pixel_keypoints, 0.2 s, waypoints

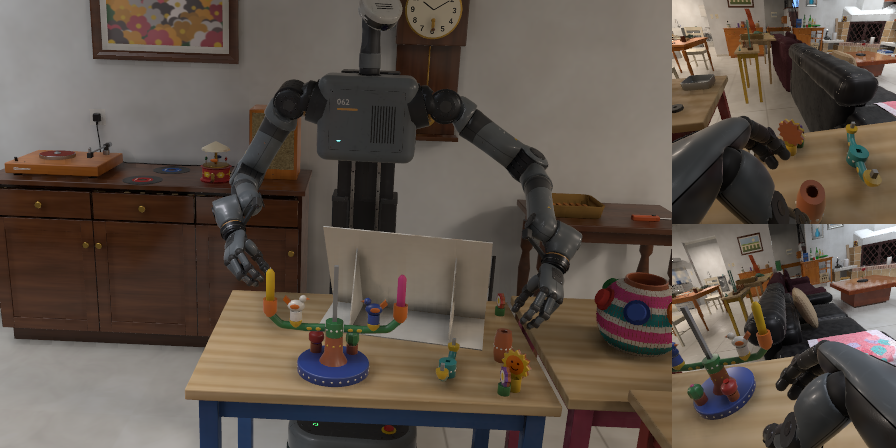R -184 127 1717, 65 75 -4, -34 24 -91, 39, tips 17 19 124, 26 75 125, 6 75 125, -13 40 67. L 438 211 1627, -59 79 17, -9 -28 96, 61, tips 17 -8 124, 27 -85 125, 6 -86 125, -13 -40 66. Base. Camera 754, 3 -96 -28

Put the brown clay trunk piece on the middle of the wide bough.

R394520500431568502419581498t500500500i500500500m500498500r500500501 L716577501677625503690648499t500502500i501497500m500498500r500500499 B500500500
